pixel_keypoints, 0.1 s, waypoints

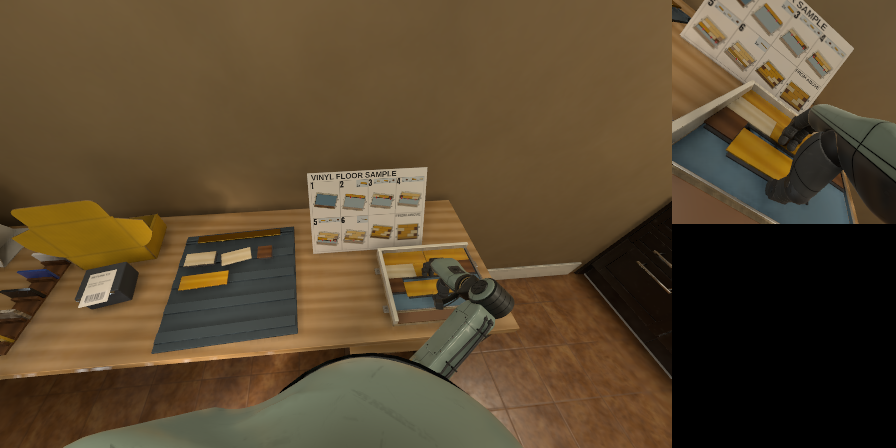R 316 198 826, -1 57 82, -8 -82 57, 62, tips 19 16 149, 31 96 150, 9 97 150, -13 49 77. Base. Head 23 49. Camera 1655, 0 -66 -75

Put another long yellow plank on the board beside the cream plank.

R610569492600609498592568498t500500500i500500500m500500500r500500501 B500500500
